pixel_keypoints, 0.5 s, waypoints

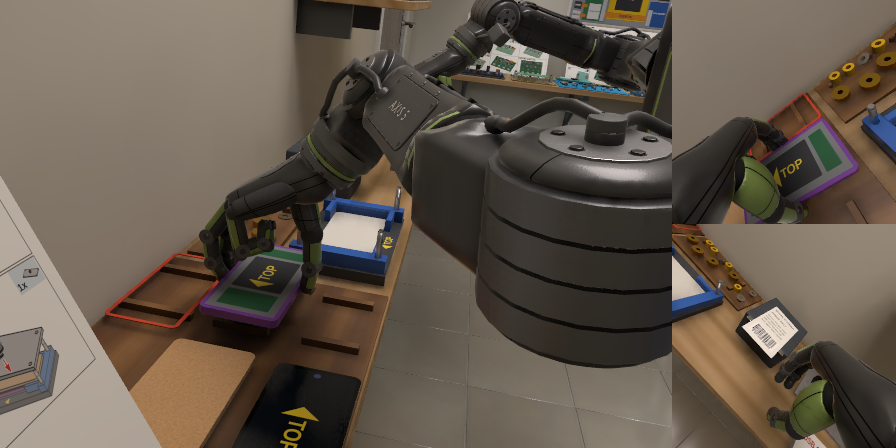R 144 -167 1082, -9 93 35, -99 -7 -8, 30, tips 15 24 125, 24 69 126, 6 69 126, -10 40 66, -21 39 59. L -71 50 639, -10 93 36, 97 17 -17, 72, tips 15 -4 125, 24 -90 125, 6 -91 125, -10 -41 57, -22 -41 52. Base. Camera 327, 10 -93 -35

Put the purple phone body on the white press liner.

R591250501t500499500m500501500r500500500l500500500 L485317607509484603444467597t501490500i500506500m500505500r499497498l500499498 B500500500
